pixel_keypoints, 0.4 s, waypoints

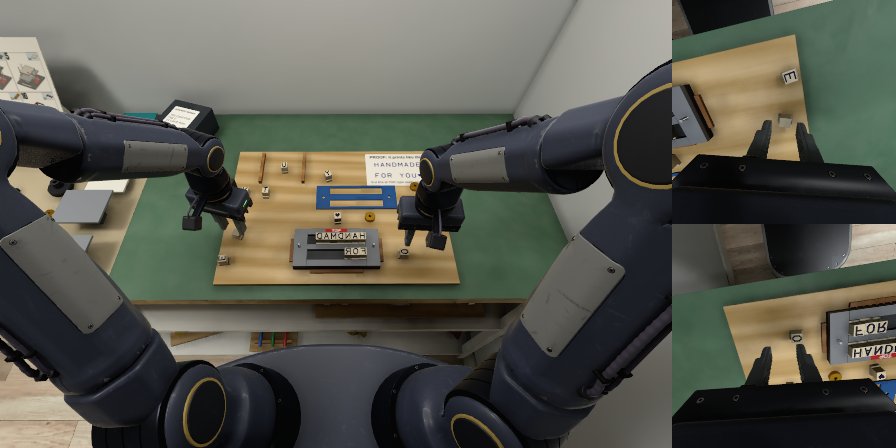R 172 33 687, 1 54 84, -100 -4 3, 33. L -226 4 723, 0 53 85, -96 -23 15, 33. Base. Head 0 58. Camera 1497, 0 -54 -84

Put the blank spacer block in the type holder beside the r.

R595472500 L379454511385499509407509508 B500500500
